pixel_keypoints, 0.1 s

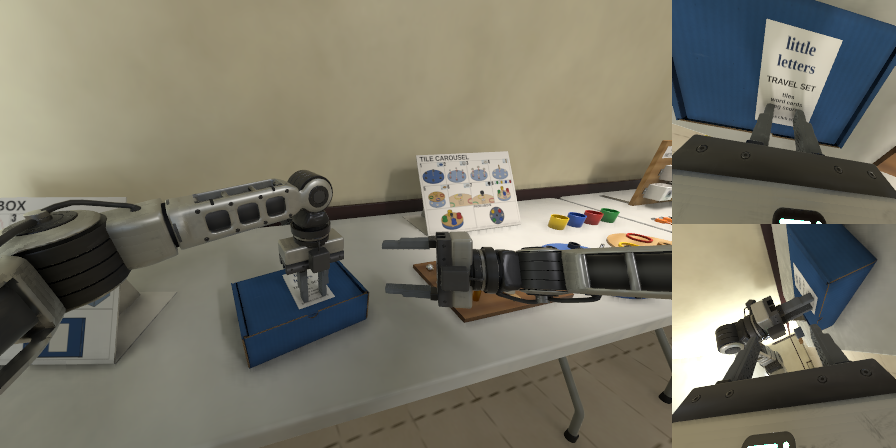R 95 74 419, -94 3 35, 11 97 22, 70. L -45 135 486, 0 91 42, 89 -19 41, 28. Base. Camera 412, 0 -91 -42

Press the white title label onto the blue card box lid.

R632566500 L474523505488597504465608504 B500500500
